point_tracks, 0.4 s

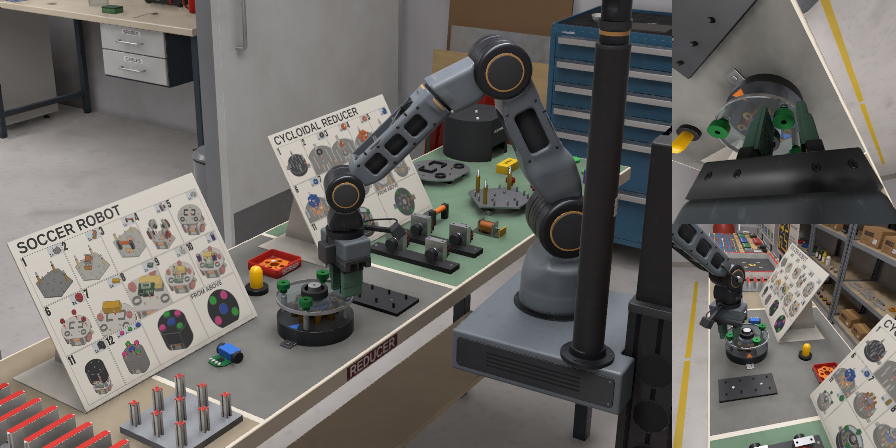R 19 113 1882, 2 93 37, 47 32 -83, 30. Base. Camera 899, -2 -93 -37
0: (343.9, 223.6, 1.837)
1: (338.8, 279.7, 1.902)
2: (351.7, 289.8, 1.861)
base: (0.000, 0.000, 0.000)

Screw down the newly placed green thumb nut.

0: (343.9, 223.9, 1.837)
1: (331.7, 284.4, 1.885)
2: (358.8, 285.5, 1.878)
